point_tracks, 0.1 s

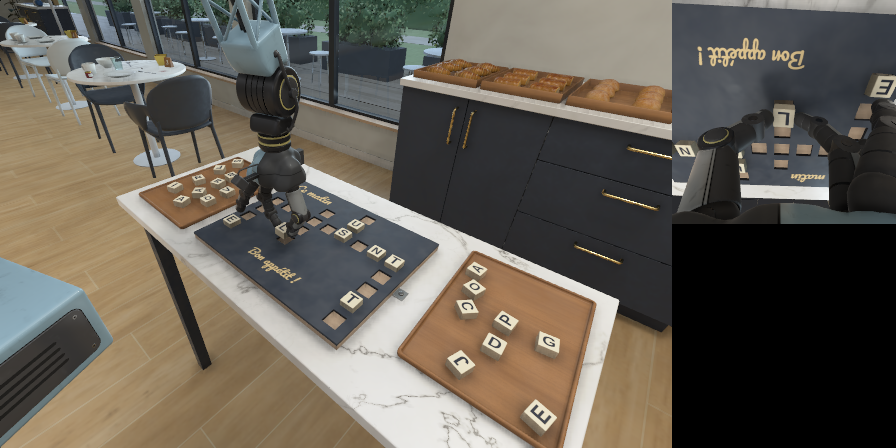R -114 -2 728, 0 81 58, -74 -39 55, 26, tips 0 -26 176, 30 115 164, 0 24 178, -30 118 163. Camera 485, 1 -81 -58
0: (277.4, 172.4, 0.659)
1: (289.8, 226.3, 0.716)
2: (275.8, 217.9, 0.741)
3: (0.000, -0.026, 0.176)
4: (0.030, 0.115, 0.164)
5: (0.000, 0.024, 0.178)
6: (-0.030, 0.118, 0.163)

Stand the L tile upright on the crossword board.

0: (277.9, 174.5, 0.660)
1: (287.6, 226.4, 0.723)
2: (278.1, 220.7, 0.739)
3: (0.000, -0.024, 0.175)
4: (0.030, 0.116, 0.164)
5: (0.000, 0.020, 0.177)
6: (-0.030, 0.119, 0.162)
